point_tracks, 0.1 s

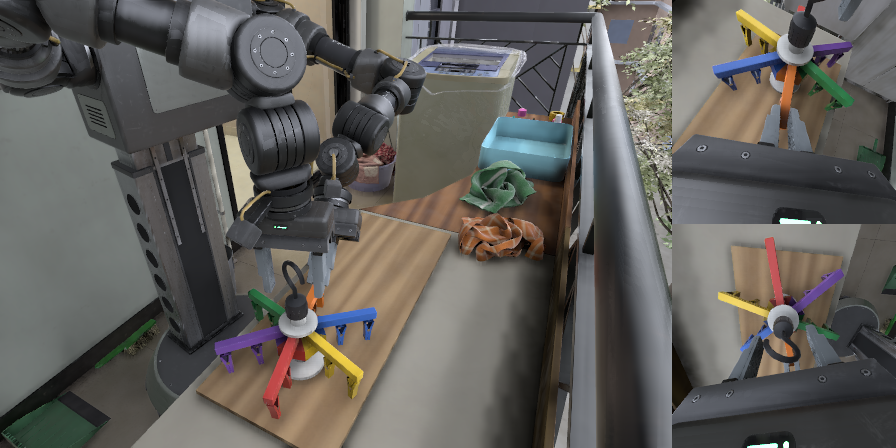R -58 82 545, 3 86 52, -98 -7 17, 60. L -29 91 670, -16 96 -22, -97 -11 22, 12. Camera 525, -3 -85 -53
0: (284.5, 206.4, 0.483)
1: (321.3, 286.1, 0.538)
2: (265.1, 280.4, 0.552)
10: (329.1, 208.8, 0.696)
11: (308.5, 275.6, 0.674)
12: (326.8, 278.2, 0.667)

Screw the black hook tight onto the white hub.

0: (283.7, 207.0, 0.482)
1: (319.9, 275.9, 0.557)
2: (263.9, 291.6, 0.533)
10: (329.1, 208.8, 0.697)
11: (312.0, 276.0, 0.672)
12: (323.4, 277.6, 0.668)
